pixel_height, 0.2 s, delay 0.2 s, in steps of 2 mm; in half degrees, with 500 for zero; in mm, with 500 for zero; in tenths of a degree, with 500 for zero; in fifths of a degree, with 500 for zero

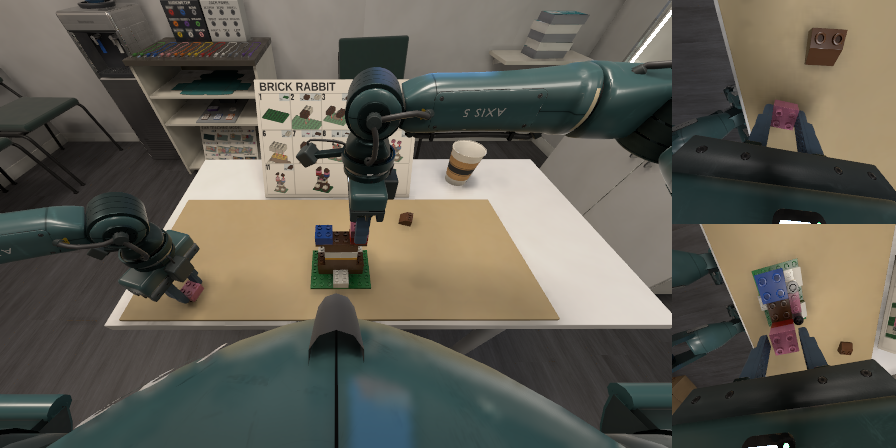R 42 325 277, 0 100 0, -1 0 100, 41. L -299 454 221, 0 100 0, 28 0 96, 31. Base. Head 0 49. Camera 1213, 0 75 66, 100 0 0

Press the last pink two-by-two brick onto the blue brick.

R361214459500501500499 L184283390500499500469 E500500
